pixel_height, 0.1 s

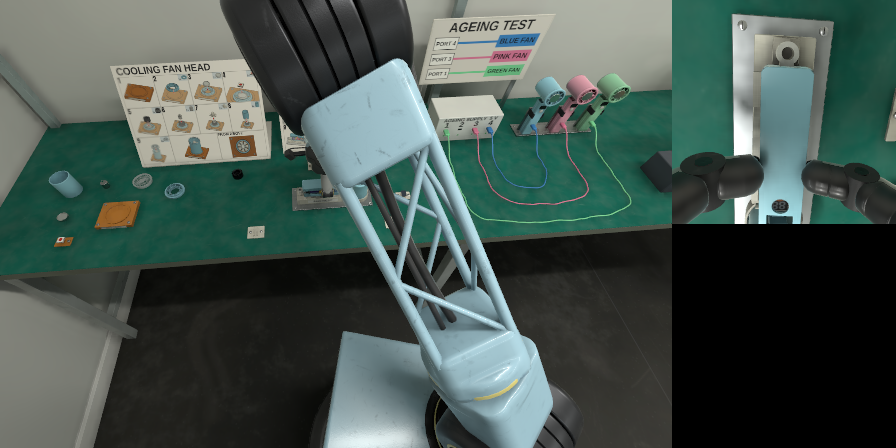R -30 724 623, -2 100 9, -10 -9 99, 24, tips 0 -26 158, 30 100 174, 0 22 160, -30 101 173. Camera 796, 0 83 55, 100 0 0

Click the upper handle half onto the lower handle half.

R325183066504500501485t500503499i500500500m500496498r500500500
